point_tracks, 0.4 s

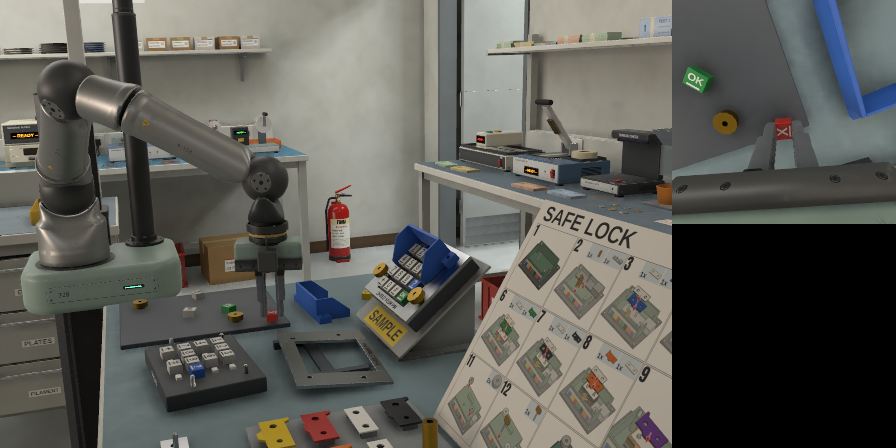R -110 145 1206, 3 98 21, 100 -4 2, 17. Base. Camera 428, -3 -98 -21
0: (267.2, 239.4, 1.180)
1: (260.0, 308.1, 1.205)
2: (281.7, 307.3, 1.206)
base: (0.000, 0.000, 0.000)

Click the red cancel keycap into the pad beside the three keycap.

0: (261.1, 225.1, 1.139)
1: (257.5, 295.4, 1.170)
2: (272.4, 297.0, 1.159)
